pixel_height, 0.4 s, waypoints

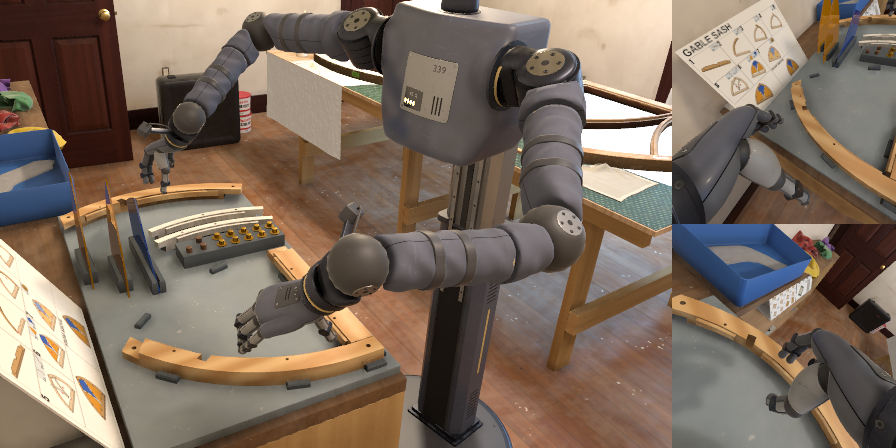R -424 665 1421, -12 99 -9, -69 -2 72, 55, tips 15 12 124, 24 81 125, 7 82 125, -10 40 66, -22 39 59. L -47 567 722, 8 93 37, 99 -4 -13, 96, tips 15 12 123, 21 -106 124, 4 -106 125, -13 -107 122, -28 -104 102. Base. Camera 761, 2 47 88, 100 -3 0

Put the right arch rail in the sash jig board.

R148177088497530501499t500500500m500500500r500500501l500500500 L289331194499500499500 B500500500
